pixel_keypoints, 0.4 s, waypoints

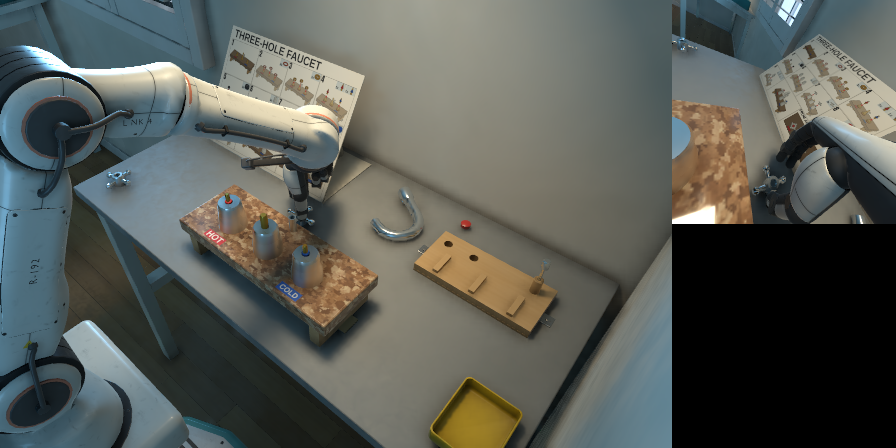R -79 -50 1083, 0 71 70, -14 -69 71, 53, tips 21 29 177, 34 103 178, 8 103 178, -14 57 94, -30 56 85. Base. Camera 777, -1 -71 -70

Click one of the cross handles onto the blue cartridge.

R462417521465495522463465517t500500500m500500500r500500499l500500500 B500500500
